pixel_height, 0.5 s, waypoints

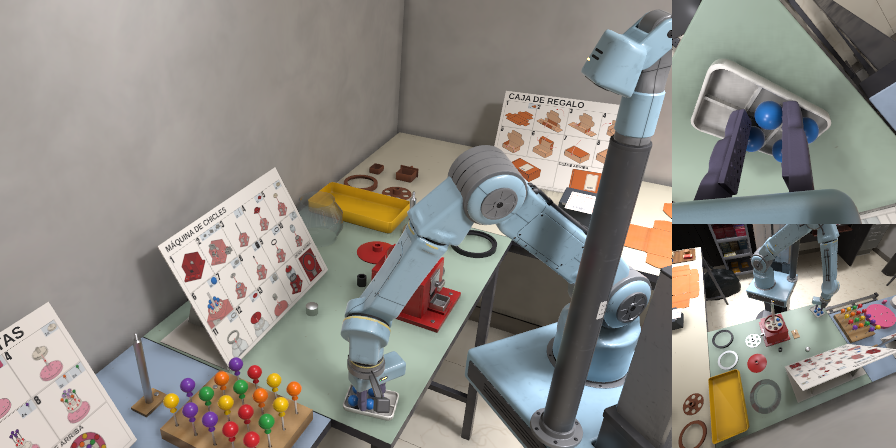R 57 893 850, 0 100 -1, -89 0 -47, 27. Base. Camera 918, 0 50 86, 100 0 0

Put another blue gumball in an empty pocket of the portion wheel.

R364401028500500500490 B500500500
